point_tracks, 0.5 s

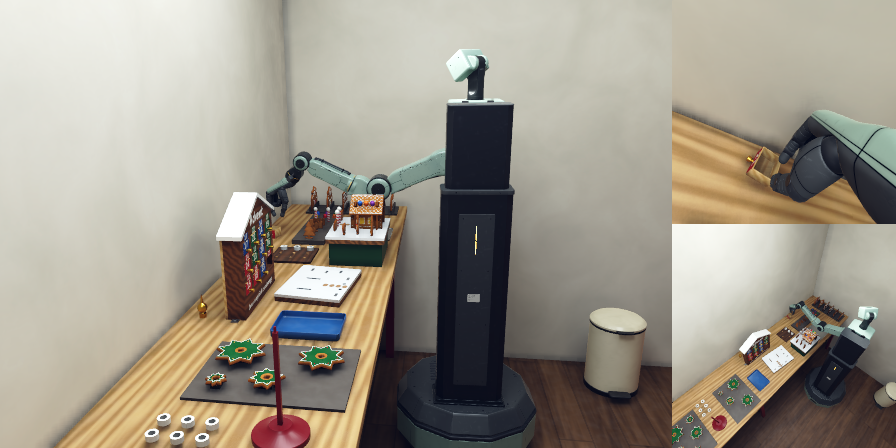R -253 -49 2552, 3 96 27, -91 -8 41, 9, tips 19 36 149, 21 75 150, 8 52 90, -13 48 80. Base. Camera 1611, -2 -96 -28
0: (275.5, 184.9, 2.520)
1: (279.9, 212.1, 2.547)
2: (274.2, 211.6, 2.558)
3: (0.019, 0.036, 0.149)
4: (0.021, 0.075, 0.150)
5: (0.008, 0.052, 0.090)
6: (-0.013, 0.048, 0.080)
base: (0.000, 0.000, 0.000)

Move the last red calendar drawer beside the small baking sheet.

0: (274.5, 190.7, 2.522)
1: (279.0, 217.7, 2.551)
2: (273.1, 217.1, 2.561)
4: (0.020, 0.076, 0.150)
